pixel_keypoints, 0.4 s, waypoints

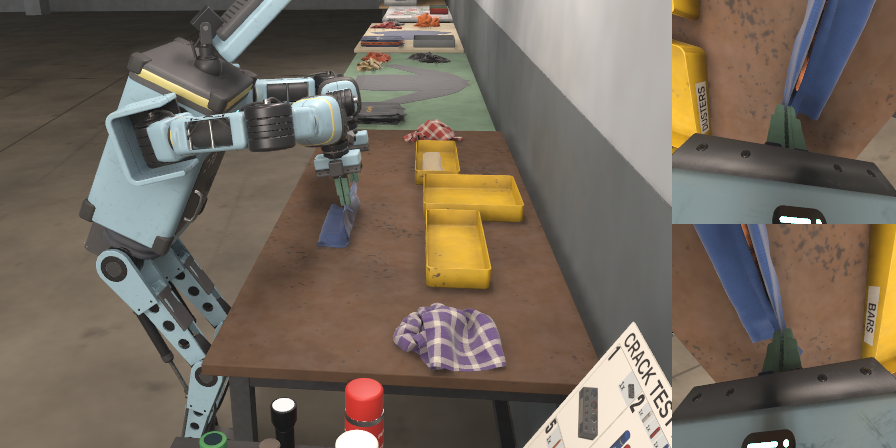R 24 -60 1757, 18 92 34, 97 -12 -21, 2. L 50 -130 1934, 19 92 34, -98 14 15, 2. Base. Camera 701, -1 -93 -37

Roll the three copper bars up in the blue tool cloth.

R478400506486468505492466506 L489371505497433504502432505 B500500500
